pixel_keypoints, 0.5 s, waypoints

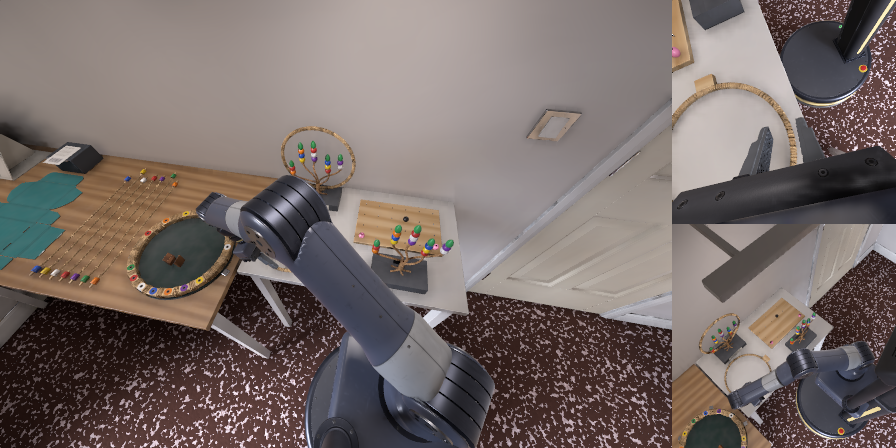R -177 105 715, 51 62 60, -27 77 -57, 32. Base. Camera 714, 0 -59 -81

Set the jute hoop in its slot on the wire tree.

R412534598447554566439575568 B500500500
